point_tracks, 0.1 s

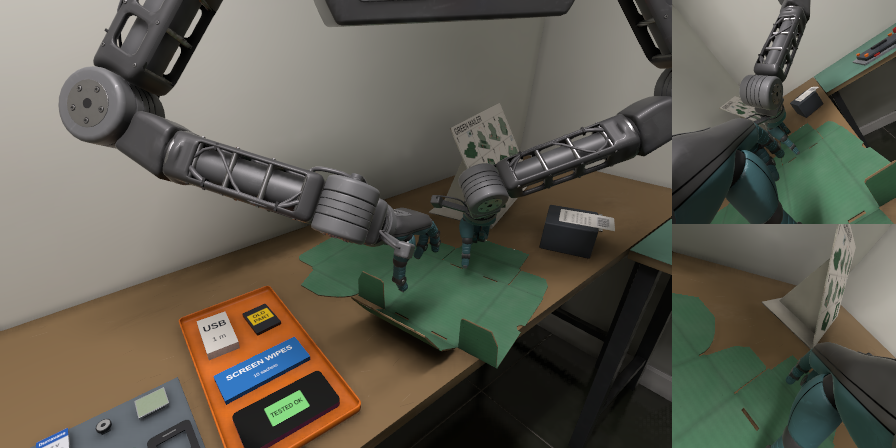R 307 61 868, 5 89 46, 40 -44 81, 61, tips 15 -5 125, 15 98 125, 6 43 75, -10 40 66. L 136 69 632, 24 74 62, -63 61 -48, 68, tips 18 0 124, 20 -99 125, 4 -68 118, -10 -40 66. Base. Camera 513, -4 -89 -46
0: (473.6, 202.1, 0.813)
1: (465.2, 258.2, 0.836)
2: (469.0, 241.0, 0.901)
3: (0.015, -0.005, 0.125)
4: (0.015, 0.098, 0.125)
5: (0.006, 0.043, 0.075)
6: (-0.010, 0.040, 0.066)
10: (407.2, 209.1, 0.557)
11: (401.4, 281.5, 0.610)
12: (429.2, 247.0, 0.653)
13: (0.018, 0.000, 0.124)
14: (0.020, -0.099, 0.125)
15: (0.004, -0.068, 0.118)
16: (-0.010, -0.040, 0.066)
base: (0.000, 0.000, 0.000)

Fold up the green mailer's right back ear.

0: (473.5, 202.2, 0.814)
1: (465.2, 258.3, 0.836)
2: (469.0, 241.2, 0.901)
10: (407.2, 209.3, 0.557)
11: (396.6, 287.5, 0.604)
12: (433.2, 242.2, 0.659)
13: (0.016, 0.012, 0.123)
14: (0.023, -0.103, 0.125)
15: (0.006, -0.104, 0.125)
16: (-0.010, -0.041, 0.066)
